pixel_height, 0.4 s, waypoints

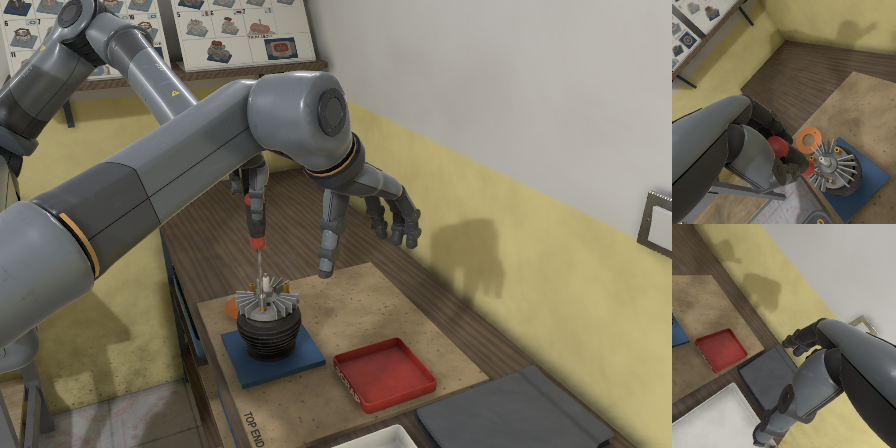R 24 320 600, 0 100 1, 68 0 74, 96, tips 17 -13 122, 29 106 123, 6 107 125, -18 107 121. L -142 386 873, 0 100 0, 17 0 -99, 23, tips 16 -27 123, 25 -67 125, 6 -66 124, -13 -42 57. Base. Camera 738, -1 43 90, 100 2 0

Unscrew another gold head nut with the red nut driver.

R358247418500500500500t500500500i500500500m500500500r500500500 L255207353500500500485t502490498i499506499m500504499r500499499 B500500500
